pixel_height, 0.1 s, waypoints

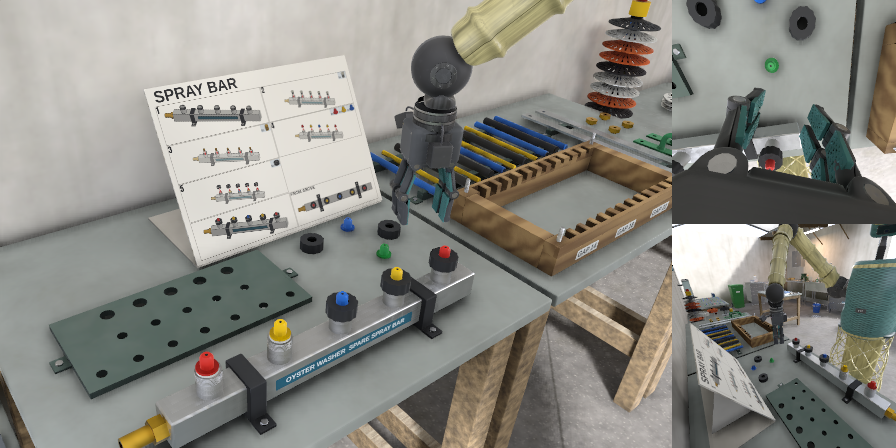R 169 487 868, 1 100 -1, 98 -1 22, 58. Base. Camera 613, 3 52 85, 100 -6 0

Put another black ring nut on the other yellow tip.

R407203105500451501500 B500500500
